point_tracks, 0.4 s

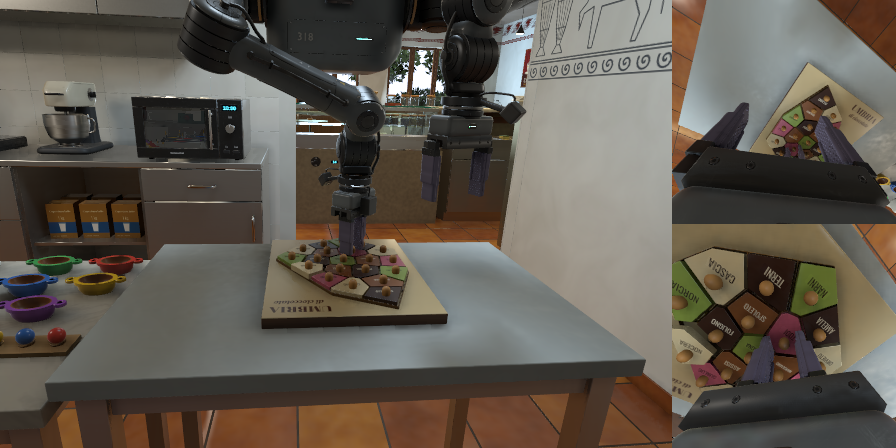R 34 47 887, -3 96 29, 58 -22 79, 32. L 198 -56 699, -3 96 29, -89 11 -44, 94. Base. Camera 349, 3 -96 -29
0: (353.4, 190.1, 0.851)
1: (344.0, 248.2, 0.866)
2: (357.3, 241.8, 0.907)
10: (460.8, 116.3, 0.663)
11: (425.9, 192.3, 0.673)
12: (477.4, 187.1, 0.724)
base: (0.000, 0.000, 0.000)

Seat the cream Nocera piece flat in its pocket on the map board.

0: (353.7, 185.0, 0.847)
1: (344.2, 243.5, 0.862)
2: (357.7, 237.2, 0.903)
